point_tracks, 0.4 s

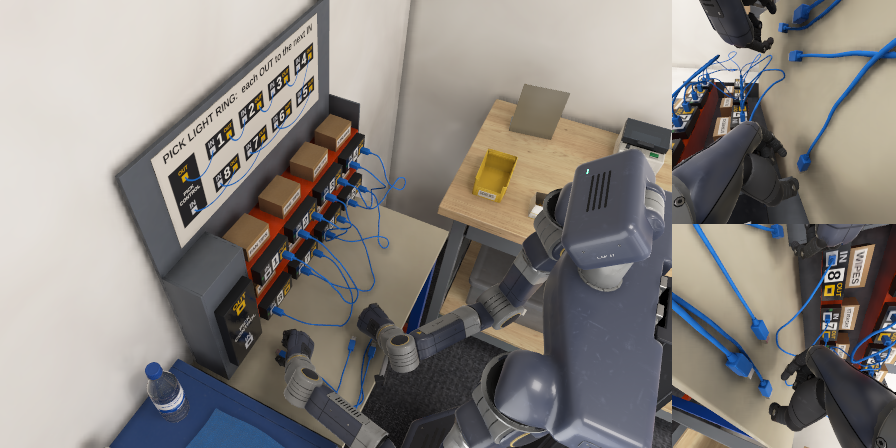R 117 267 1414, 33 1 94, -87 -38 31, 22, tips 15 21 124, 15 73 125, 6 43 74, -10 40 66, -22 39 59. L -132 331 1351, -62 19 76, -51 65 -57, 21, tips 15 -22 124, 15 -72 125, 7 -44 74, -10 -40 66, -21 -39 60. Base. Camera 1280, 1 -65 -76
0: (365.7, 328.7, 1.301)
1: (384.8, 324.0, 1.408)
2: (371.0, 317.2, 1.421)
3: (0.015, 0.021, 0.124)
4: (0.015, 0.073, 0.125)
5: (0.006, 0.043, 0.074)
6: (-0.010, 0.040, 0.066)
7: (-0.022, 0.039, 0.059)
10: (311.1, 349.7, 1.259)
11: (279.8, 356.1, 1.339)
12: (288.7, 343.6, 1.362)
13: (0.015, -0.022, 0.124)
14: (0.015, -0.072, 0.125)
15: (0.007, -0.044, 0.074)
16: (-0.010, -0.040, 0.066)
17: (-0.021, -0.039, 0.060)
base: (0.000, 0.000, 0.000)

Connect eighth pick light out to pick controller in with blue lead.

0: (365.1, 332.7, 1.313)
1: (383.1, 326.9, 1.420)
2: (371.6, 321.3, 1.431)
3: (0.015, 0.026, 0.124)
4: (0.014, 0.069, 0.125)
7: (-0.021, 0.039, 0.059)
10: (311.4, 352.4, 1.269)
11: (281.2, 357.2, 1.351)
12: (288.5, 346.9, 1.370)
13: (0.015, -0.027, 0.124)
14: (0.015, -0.068, 0.125)
15: (0.007, -0.044, 0.075)
17: (-0.022, -0.039, 0.059)
